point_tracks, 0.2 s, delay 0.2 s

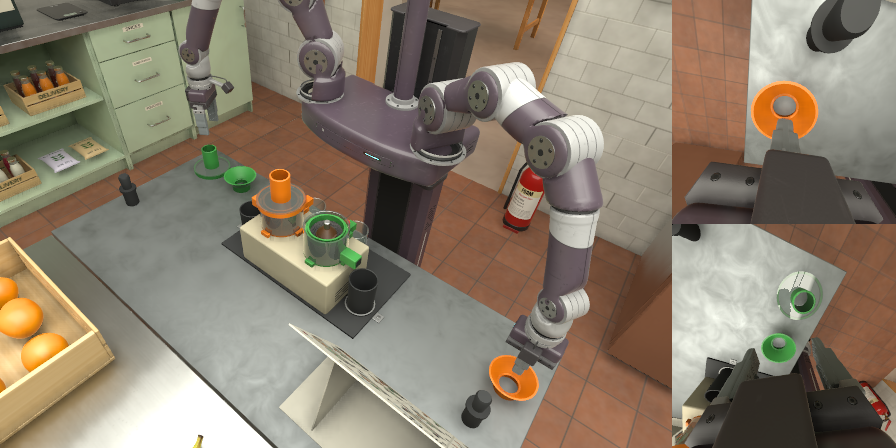R -392 -309 1316, -2 74 67, 12 -67 73, 76. L 389 300 903, -4 73 68, -78 -45 44, 0. Base. Camera 903, 4 -73 -68
0: (200.4, 85.6, 1.235)
1: (202.3, 130.8, 1.281)
2: (212.8, 115.3, 1.352)
10: (540.0, 333.7, 0.821)
11: (514.6, 362.2, 0.907)
12: (523.7, 367.9, 0.898)
base: (0.000, 0.000, 0.000)

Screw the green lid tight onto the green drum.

0: (197.9, 101.8, 1.317)
1: (199.9, 143.7, 1.364)
2: (209.0, 128.2, 1.434)
10: (540.0, 333.6, 0.821)
11: (514.5, 362.2, 0.907)
12: (523.7, 367.8, 0.898)
